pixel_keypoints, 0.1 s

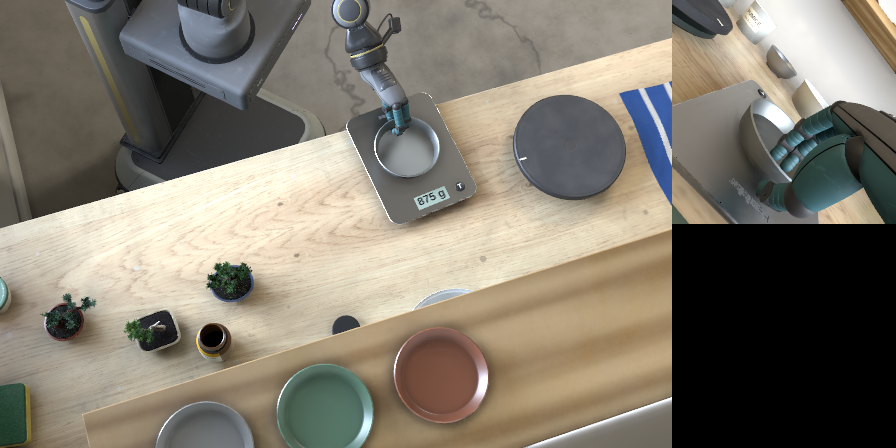R 105 -182 1573, 11 62 78, 46 66 -59, 20, tips 13 23 103, 18 56 105, 3 56 105. Camera 2375, 3 -32 -95

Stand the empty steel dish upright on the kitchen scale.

R554272502550335504564361499t500489502i500500500m501500500
